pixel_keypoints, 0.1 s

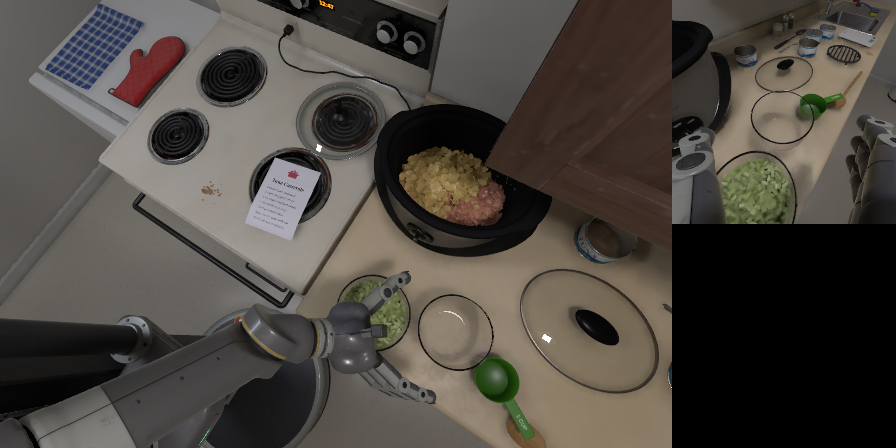R 133 201 650, 86 13 50, 4 95 -31, 152, tips 0 -103 170, 30 101 172, 0 100 172, -30 100 173. Camera 879, -12 -31 -94

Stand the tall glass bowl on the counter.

R516666494566591495575740495t500500500i500500500m500500500r500501500
